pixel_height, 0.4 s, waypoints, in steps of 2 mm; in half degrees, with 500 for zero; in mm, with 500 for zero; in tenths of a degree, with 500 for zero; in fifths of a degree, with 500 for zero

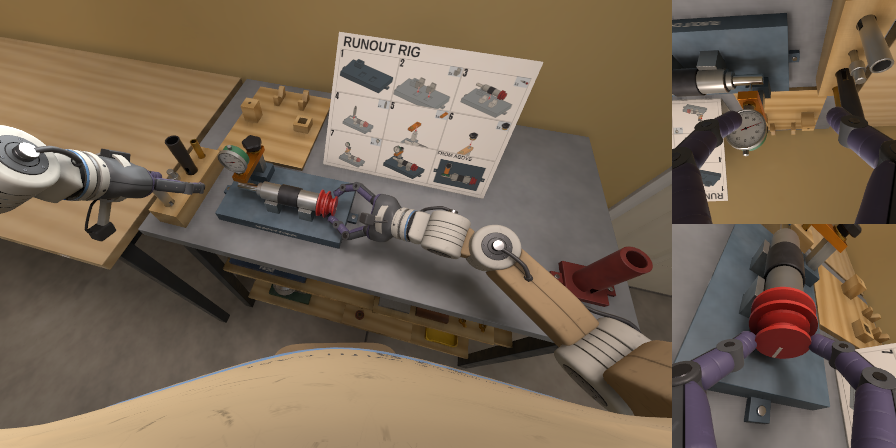R 2 509 346, -78 38 50, 22 -59 78, 41, tips 0 -30 146, 0 27 147. L -282 391 319, 16 79 59, -96 0 27, 69, tips 0 43 146, 0 -43 147. Base. Head -1 59. Camera 1402, 0 86 51, 100 0 0

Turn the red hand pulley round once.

R336205447501500500513t500493500i500508500 L175180505500500500501t500501500i500500500 E500500
